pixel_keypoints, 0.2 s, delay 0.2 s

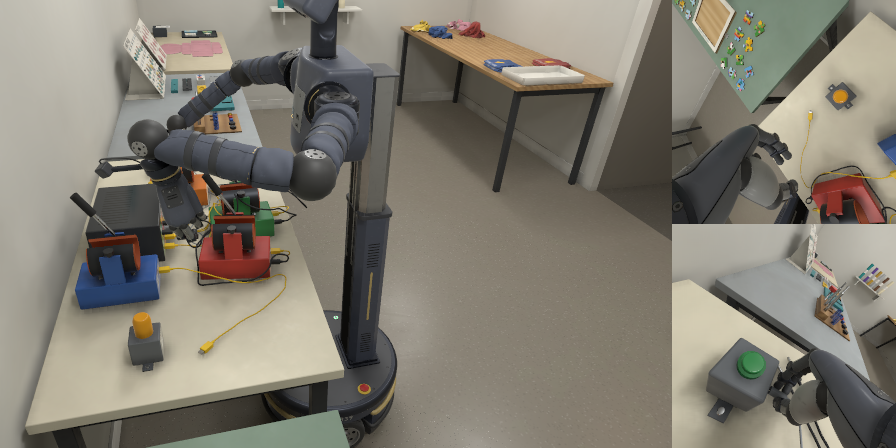R -647 -252 2040, -12 86 50, -23 -51 83, 7, tips 14 35 124, 24 57 125, 7 57 125, -10 42 56, -22 42 51. L -323 -2 1094, 4 29 96, -31 -91 29, 29, tips 15 -25 124, 23 -68 126, 6 -69 125, -10 -40 66, -22 -39 59. Base. Camera 1711, 4 -85 -52

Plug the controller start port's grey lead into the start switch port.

R338364499339407501339405496t504523491i498489496m498489494r500501500l500500500 L332471500348480501354515499t499501500i500499500m500500500r500500500l501500499 B500500500
